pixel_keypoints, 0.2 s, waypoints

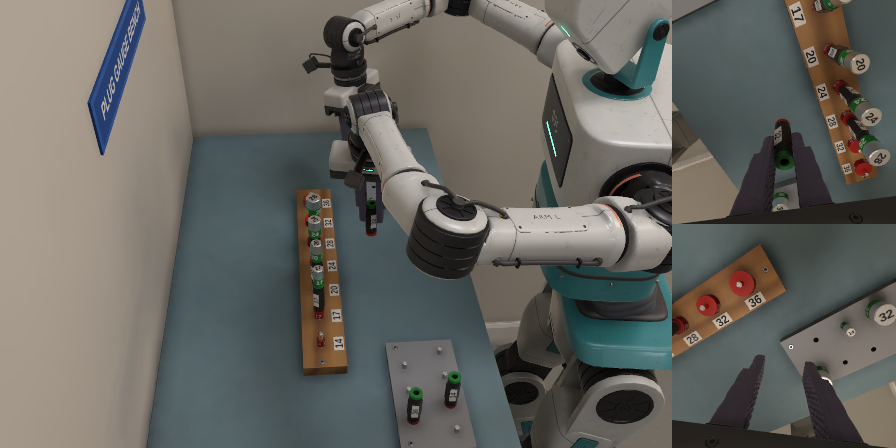R 52 -141 1499, 14 82 56, 57 -53 63, 45. L 65 -19 1312, 6 58 81, -98 -10 14, 19. Base. Camera 991, 0 -76 -65

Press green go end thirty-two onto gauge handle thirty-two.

R518308534518396532535374531 L519398527512460525528461527
